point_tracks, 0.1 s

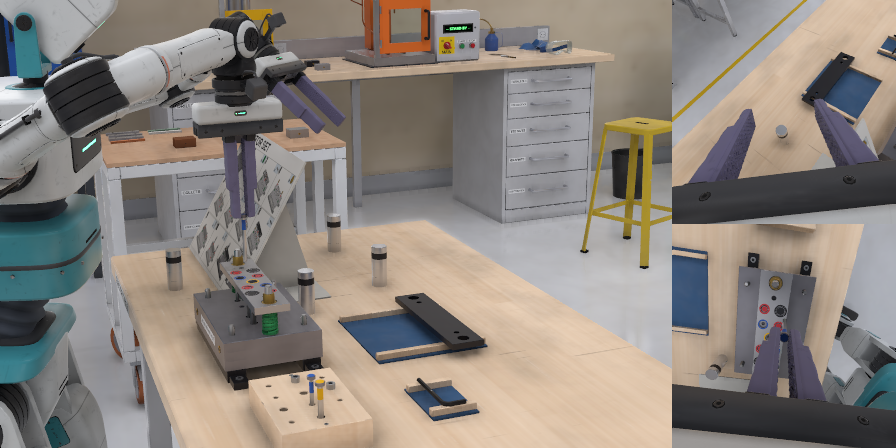R -144 -23 1540, 3 96 26, -95 11 -29, 10. L -16 -194 1889, 69 70 -18, -47 24 -85, 72. Base. Camera 636, -3 -96 -27
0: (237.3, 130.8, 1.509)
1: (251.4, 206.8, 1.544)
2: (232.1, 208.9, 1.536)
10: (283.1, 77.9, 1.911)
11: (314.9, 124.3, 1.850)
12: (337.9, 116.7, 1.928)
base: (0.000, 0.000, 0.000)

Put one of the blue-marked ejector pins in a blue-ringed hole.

0: (233.3, 127.5, 1.555)
1: (243.9, 201.6, 1.590)
2: (231.3, 202.9, 1.584)
10: (283.1, 77.8, 1.911)
11: (314.8, 124.2, 1.850)
12: (337.9, 116.6, 1.928)
